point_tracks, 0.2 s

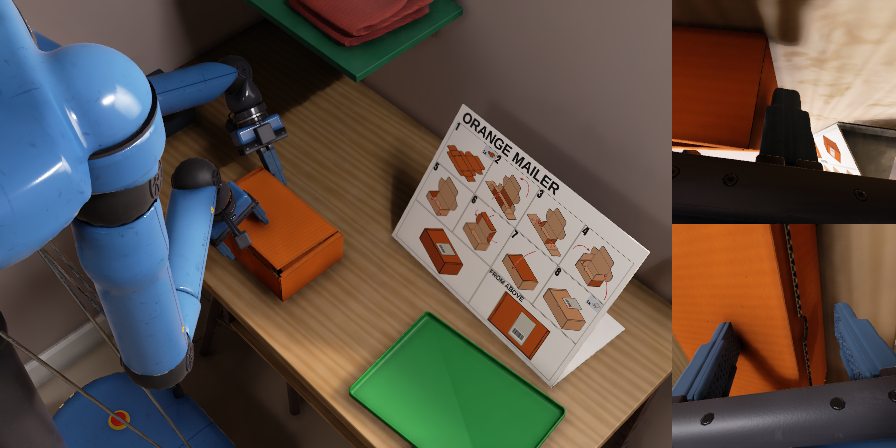R -169 19 1650, 25 40 88, -68 72 -13, 80. L -113 -87 1784, 39 91 18, 84 -42 34, 0. Base. Camera 1381, 0 -63 -78
0: (218.8, 206.1, 1.545)
1: (261.8, 214.0, 1.657)
2: (223.9, 253.1, 1.644)
10: (253.3, 123.1, 1.763)
11: (282.1, 177.2, 1.787)
12: (273.4, 181.3, 1.780)
base: (0.000, 0.000, 0.000)

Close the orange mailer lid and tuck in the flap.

0: (220.3, 209.8, 1.555)
1: (262.9, 217.5, 1.667)
2: (225.2, 256.4, 1.654)
10: (253.5, 123.1, 1.763)
11: (282.2, 177.1, 1.787)
12: (273.5, 181.3, 1.780)
